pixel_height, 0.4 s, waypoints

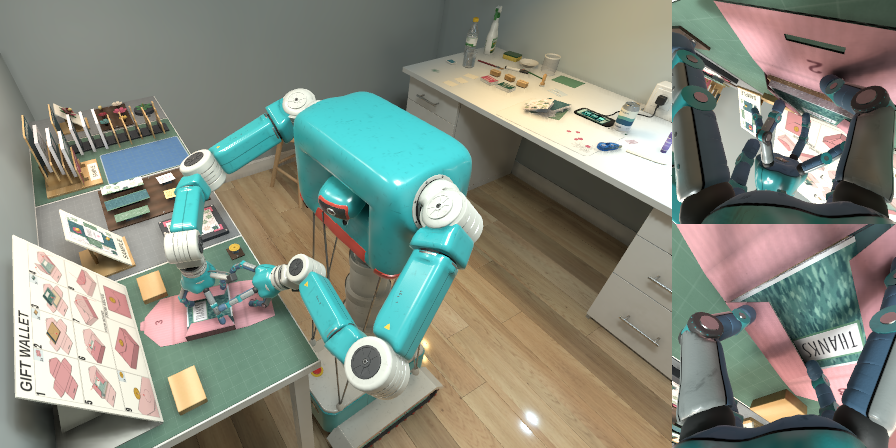R -331 848 696, -1 98 19, -82 10 -56, 70, tips 0 -42 124, 97 0 107, 0 41 123, -94 0 110. L -237 829 705, -79 55 26, 43 81 -40, 83, tips 0 50 123, 91 0 113, 0 -47 123, -96 0 109. Base. Camera 881, 0 66 75, 100 0 0

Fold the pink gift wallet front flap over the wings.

R206293032501501499496t500503499i494500505m500499500r497500497 L242288043499499500497t500496500i504500496m500500500r500500500 B500500500
